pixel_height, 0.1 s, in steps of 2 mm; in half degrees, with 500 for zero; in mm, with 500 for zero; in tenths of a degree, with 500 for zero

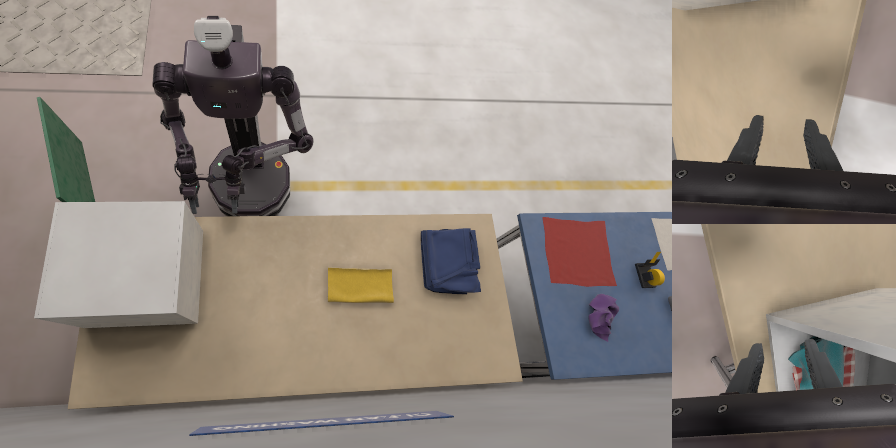R -434 1726 660, 6 81 -59, 4 -59 -81, 43. L -264 1726 669, 0 81 -59, -4 59 81, 42. Base. Camera 2686, 10 94 33, 99 -10 0

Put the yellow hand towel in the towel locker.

R194207480 L234206480500500500500 B515560499
